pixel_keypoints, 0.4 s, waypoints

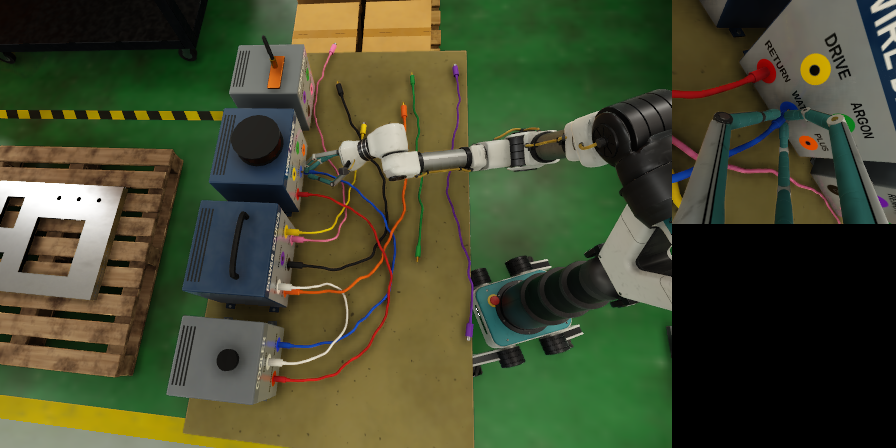R -81 -161 1164, -77 19 62, -28 -96 -6, 9, tips 0 -13 198, 6 3 198, -12 6 198. Base. Camera 1089, -12 -32 -94

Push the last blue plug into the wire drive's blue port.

R500402501471425501469415501t499514495i493495497m516486492 B500500500
